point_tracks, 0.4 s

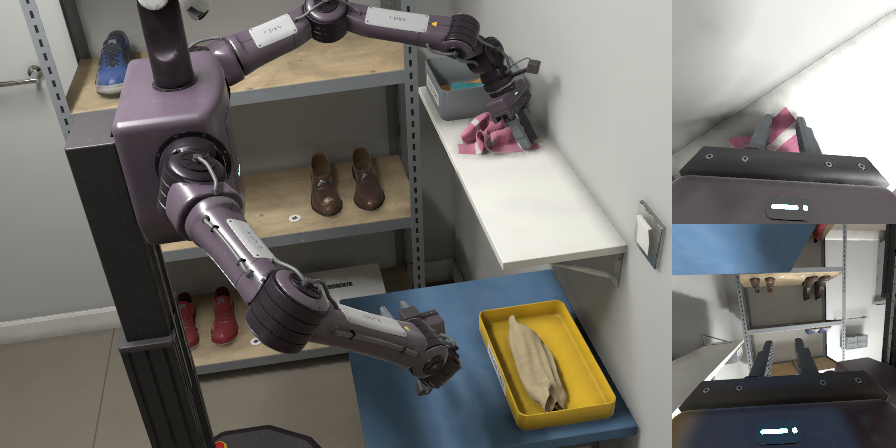R 113 167 1511, -27 -33 91, -95 24 -19, 30. L 424 -187 1728, 51 83 24, -54 53 -66, 34. Base. Camera 1207, -9 -82 -57
0: (416.2, 338.4, 1.402)
1: (406.1, 306.3, 1.516)
2: (381.5, 313.2, 1.506)
10: (502.9, 90.4, 1.699)
11: (523.3, 143.3, 1.710)
12: (532.6, 132.2, 1.746)
base: (0.000, 0.000, 0.000)

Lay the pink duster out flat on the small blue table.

0: (416.1, 338.4, 1.402)
1: (405.9, 306.3, 1.515)
2: (381.3, 313.2, 1.506)
10: (504.6, 94.0, 1.700)
11: (525.0, 146.9, 1.711)
12: (534.2, 135.7, 1.747)
